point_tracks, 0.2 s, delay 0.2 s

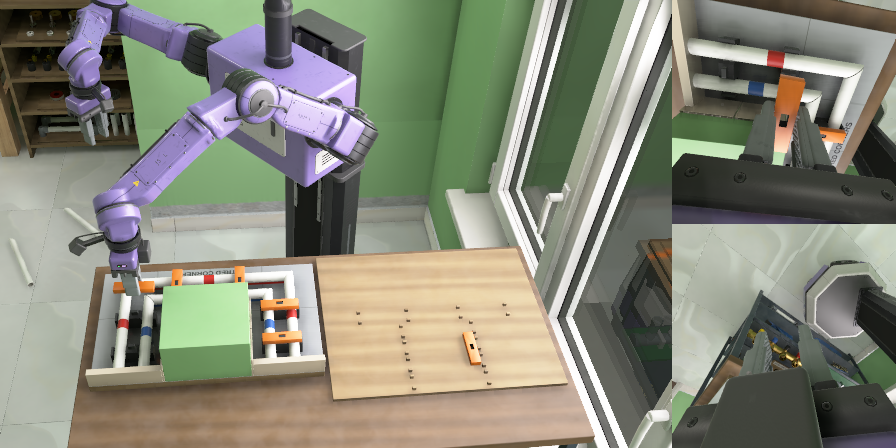R -578 -215 1851, -4 72 70, 59 -54 60, 31. L -417 125 1578, -3 72 69, -8 -69 72, 21. Base. Camera 1349, 4 -72 -69
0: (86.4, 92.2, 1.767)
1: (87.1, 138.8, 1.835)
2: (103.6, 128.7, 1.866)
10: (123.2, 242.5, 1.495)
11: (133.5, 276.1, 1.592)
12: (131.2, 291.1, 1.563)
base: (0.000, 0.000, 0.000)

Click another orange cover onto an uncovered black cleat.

0: (86.5, 92.3, 1.767)
1: (87.2, 138.9, 1.835)
2: (103.7, 128.8, 1.866)
10: (123.3, 263.3, 1.537)
11: (131.9, 298.7, 1.626)
12: (131.1, 306.0, 1.612)
